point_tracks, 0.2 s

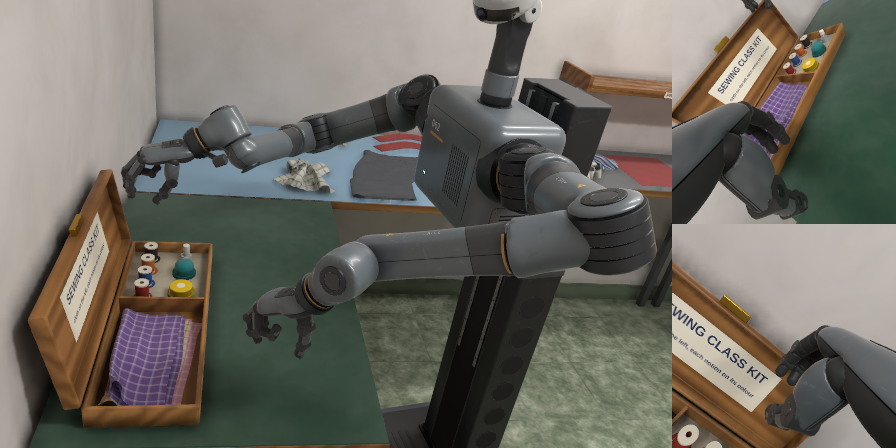R -392 -62 1212, -44 82 38, -87 -29 -40, 34, tips 17 22 124, 26 72 125, 6 72 125, -13 40 67. L -94 198 996, -12 87 48, 88 32 -36, 59, tips 17 -9 123, 27 -85 124, 6 -85 124, -13 -40 67. Camera 1625, 12 -87 -48
0: (163.7, 142.1, 1.167)
1: (157.4, 196.6, 1.223)
2: (131.1, 188.5, 1.201)
3: (0.017, 0.022, 0.124)
4: (0.026, 0.072, 0.125)
5: (0.006, 0.072, 0.125)
6: (-0.013, 0.040, 0.067)
10: (285.3, 281.8, 0.938)
11: (299.4, 349.5, 0.981)
12: (259.8, 330.8, 1.010)
13: (0.017, -0.009, 0.123)
14: (0.027, -0.085, 0.124)
15: (0.006, -0.085, 0.124)
16: (-0.013, -0.040, 0.067)

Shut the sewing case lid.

0: (159.7, 145.3, 1.138)
1: (150.9, 200.6, 1.192)
2: (124.3, 191.2, 1.171)
10: (290.3, 289.0, 0.921)
11: (304.6, 357.6, 0.964)
12: (264.0, 338.5, 0.993)
15: (0.006, -0.086, 0.124)
